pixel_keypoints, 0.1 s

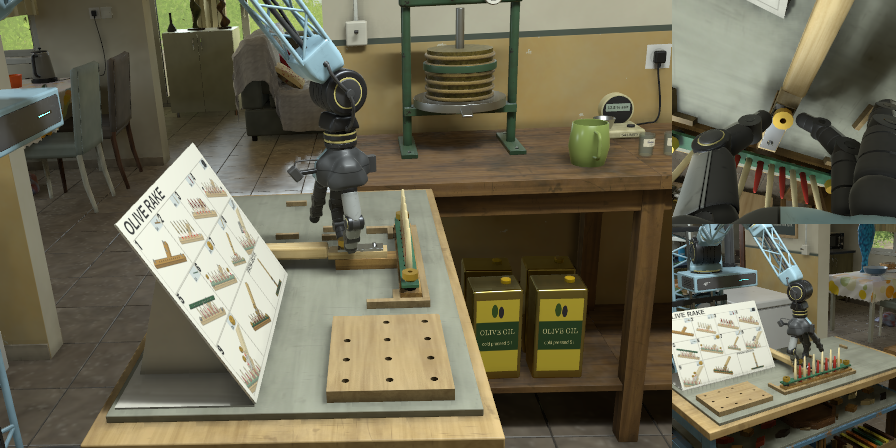R 18 23 1369, 6 94 34, -28 -31 91, 31, tips 0 -28 175, 30 117 164, 0 26 178, -30 123 158. Base. Camera 565, -5 -94 -34

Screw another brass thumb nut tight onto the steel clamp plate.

R505425500516521503502512495t500500500i500504497m500500500r500501500
